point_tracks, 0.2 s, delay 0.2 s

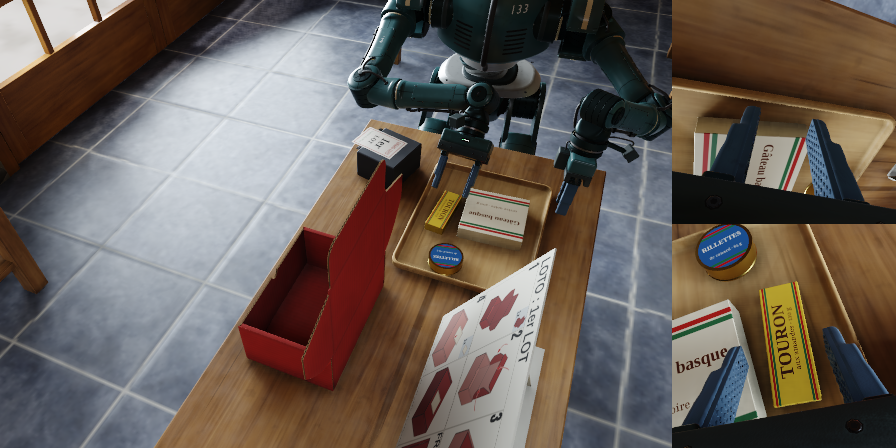R 257 -81 1267, -33 94 7, -87 -33 36, 60. L 467 -42 1168, -13 82 55, -33 49 -81, 38. Base. Camera 925, -4 -70 -71
0: (468.4, 135.4, 1.259)
1: (467.1, 192.1, 1.253)
2: (433.3, 181.2, 1.282)
10: (583.4, 150.4, 1.102)
11: (561.4, 209.0, 1.145)
12: (561.8, 196.1, 1.192)
base: (0.000, 0.000, 0.000)

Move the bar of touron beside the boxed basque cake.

0: (461.1, 151.5, 1.269)
1: (459.1, 207.8, 1.262)
2: (425.9, 196.3, 1.292)
10: (583.5, 150.4, 1.102)
11: (561.4, 209.0, 1.145)
12: (561.8, 196.1, 1.191)
